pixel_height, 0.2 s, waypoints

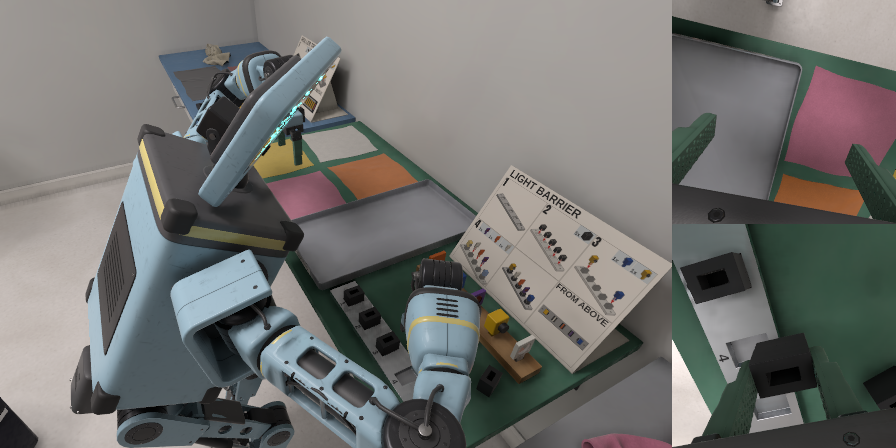R 182 752 525, 0 100 -1, 91 1 42, 44. L -127 546 1008, 1 100 0, -45 1 90, 110. Base. Camera 830, 0 62 78, 100 0 0

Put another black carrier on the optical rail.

R410360067500497501495 L289149284500499501500 B500500500
